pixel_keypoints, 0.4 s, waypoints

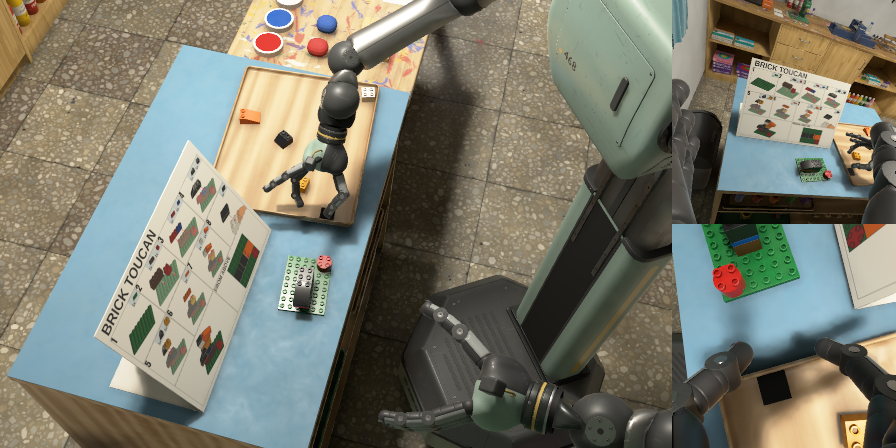R -45 -40 1566, -23 89 40, -93 -33 19, 45, tips 0 -32 145, 23 102 129, 0 31 146, -23 103 129. L 101 181 952, -88 -22 41, 35 -90 26, 126, tips 0 76 145, 23 -74 147, 0 -74 147, -23 -74 147. Base. Camera 2166, 2 -53 -85

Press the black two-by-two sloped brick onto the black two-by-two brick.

R480321555472406547447382552t500499500i500500501m500500500r500500500 L668754500 B500500500
